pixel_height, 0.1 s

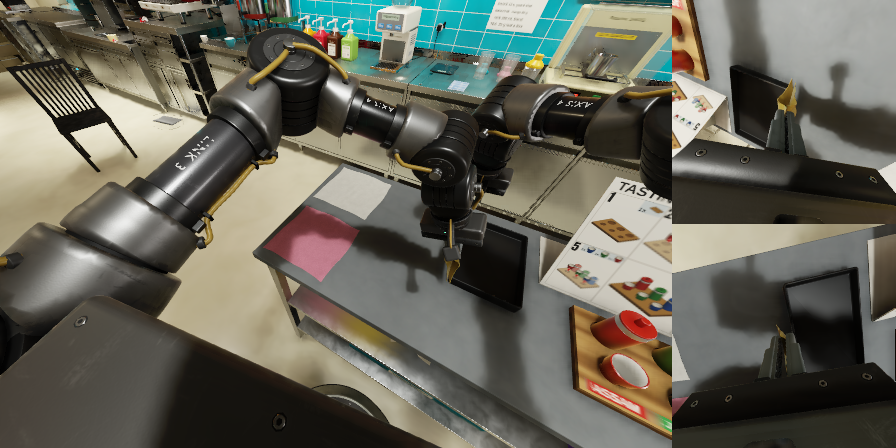R 369 442 465, 22 97 13, 85 -13 -52, 8. L 270 444 306, 40 92 0, -80 34 49, 2. Base. Head 20 49. Camera 594, 0 75 66, 100 0 0

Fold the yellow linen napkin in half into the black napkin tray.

R482201152501500496497 L467249150498499492498 B500500500
